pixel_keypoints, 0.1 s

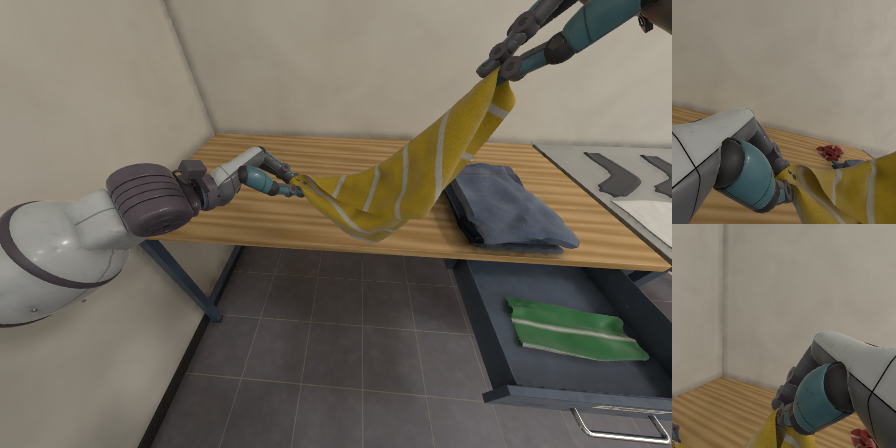R 215 -209 302, -59 28 76, -5 -95 31, 0, tips 18 48 154, 30 60 154, 6 63 154. L -84 -83 491, 81 27 52, 6 85 -53, 0, tips 19 -47 154, 30 -63 155, 6 -59 154. Base. Head 5 45. Camera 1327, 0 -71 -71

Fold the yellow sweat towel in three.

R775177595650310562646295560t507534486i498482492m501491496 L386400472445442480445431480t505467486i499522491m501508496 B500500500
